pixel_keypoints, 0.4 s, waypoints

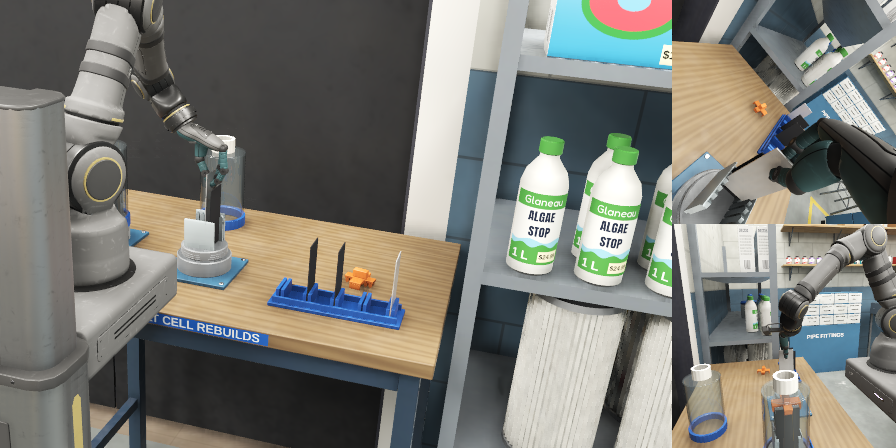R -239 -84 1434, -2 95 31, 97 9 -23, 0, tips 12 34 103, 17 43 105, 4 44 105. Base. Camera 657, 8 -93 -37

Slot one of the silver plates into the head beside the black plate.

R374335497370426498382427497t500497500i501503500m500503500 B500500500
